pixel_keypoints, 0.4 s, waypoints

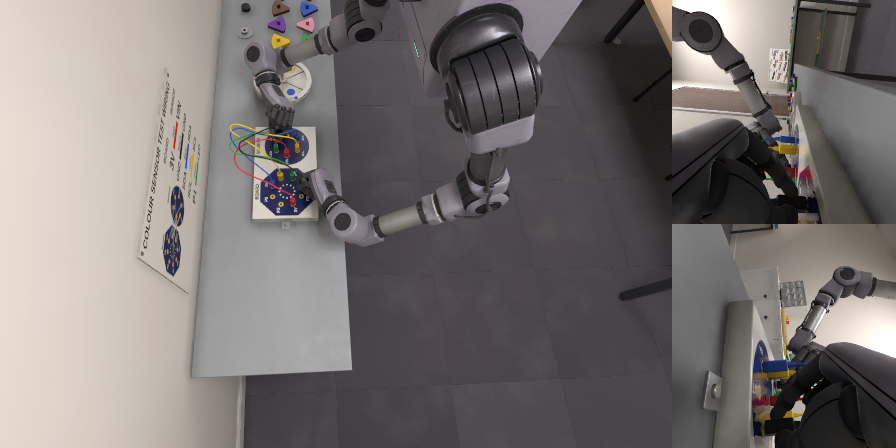R -176 -261 1142, -27 93 27, 83 36 -43, 0, tips 9 42 122, 22 60 125, 5 45 62, -12 43 56, -28 40 51. L -92 -110 1084, -77 -7 64, -15 99 -8, 0, tips 13 -40 123, 21 -59 125, 5 -45 63, -12 -43 56, -28 -40 51. Base. Camera 1812, 6 -38 -92

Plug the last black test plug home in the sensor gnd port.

R450303494436362496443367493t500498500i500501499m500500500r500500500l500500500 L499442504466447504467437504t511477489i498530484m500500500r500500501l500500500 B500500500
